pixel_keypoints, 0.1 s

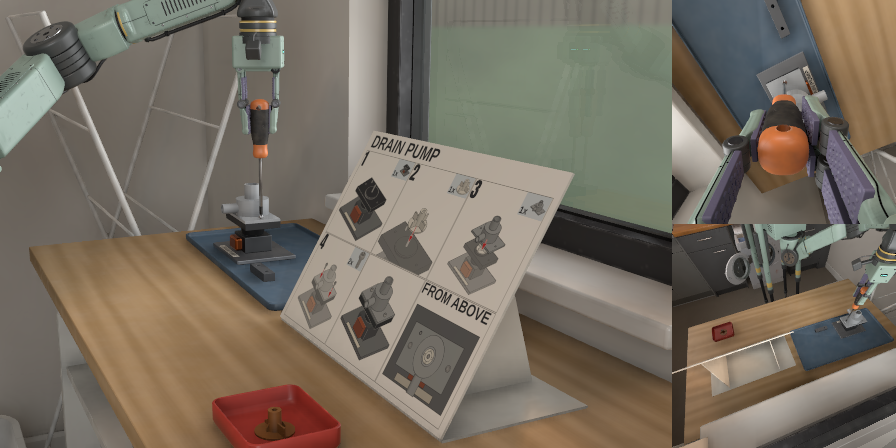R -132 -176 1477, 0 97 23, -100 -1 3, 31. Base. Camera 403, 0 -98 -22

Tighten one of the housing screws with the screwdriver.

R422243500429347504419348497 B500500500
